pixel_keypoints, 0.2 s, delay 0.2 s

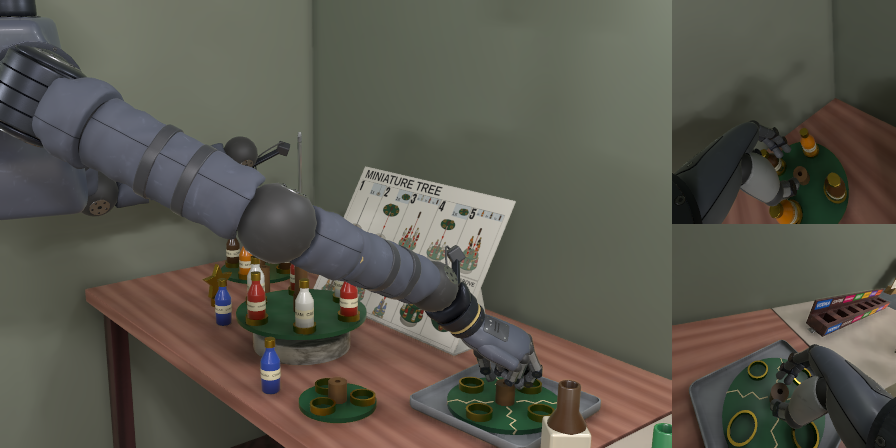R 264 236 1324, 12 77 63, 96 6 -26, 28, tips 14 24 124, 24 67 125, 6 68 126, -10 43 56, -22 42 51. L -184 -2 1965, 24 91 35, 40 23 -88, 38, tips 15 -20 124, 24 -73 125, 6 -73 125, -10 -40 66, -22 -40 59. Base. Camera 1409, 0 -97 -26

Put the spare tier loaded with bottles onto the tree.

R649560461629646465671652461t500494500i500507500m500508500r500497507l500498505 L405426502426501502417492505t500500500i500500500m500500500r500500500l501500499 B500500500
